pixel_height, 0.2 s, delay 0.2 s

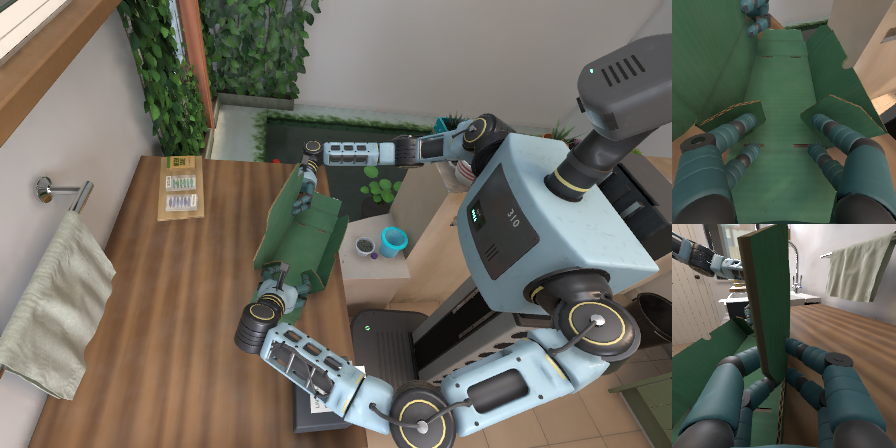R -1 669 598, -21 11 -97, -98 1 21, 0, tips 18 -6 130, 19 6 130, -19 7 130, -19 -5 130. L 10 707 388, 23 59 78, 96 0 -28, 56, tips 19 36 131, 19 -37 131, -19 -35 131, -19 36 131. Base. Camera 743, 14 76 63, 98 -18 0

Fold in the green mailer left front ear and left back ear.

R292207072502500499501t500524487i500463473m500458458r500542453 L288273035500500500499t500501500i500501500m500500500r500500500 B500500500
